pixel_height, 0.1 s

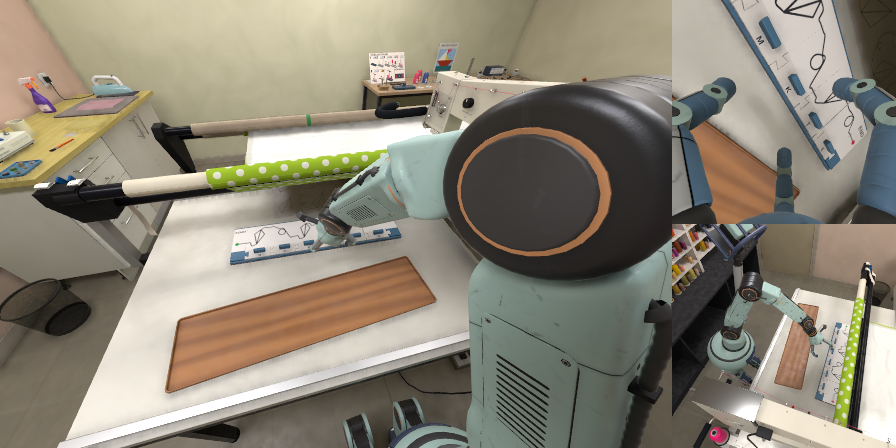R -19 517 475, -12 85 51, 74 -26 61, 100, tips 0 -58 147, 50 29 146, -50 29 147. Base. Head -14 44. Camera 630, 0 70 72, 100 0 0

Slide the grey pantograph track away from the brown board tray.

R332236124500500500500t500500500i500500500m500500500 B500500500
